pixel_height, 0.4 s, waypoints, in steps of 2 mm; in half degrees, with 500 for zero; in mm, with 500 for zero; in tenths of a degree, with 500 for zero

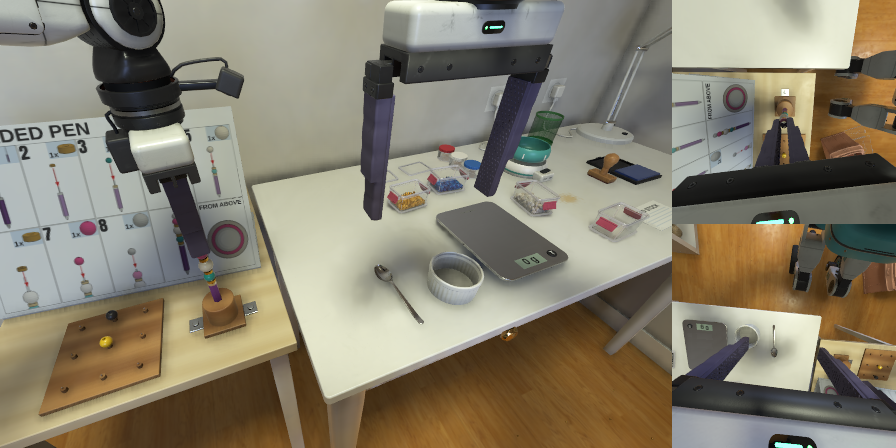R 103 175 280, 0 100 0, -95 0 -32, 128. L -188 275 314, 0 100 0, 51 0 -86, 12. Base. Camera 1198, 0 61 79, 100 0 0

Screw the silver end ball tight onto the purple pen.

R432192511 L195241461500593500496 B500500500
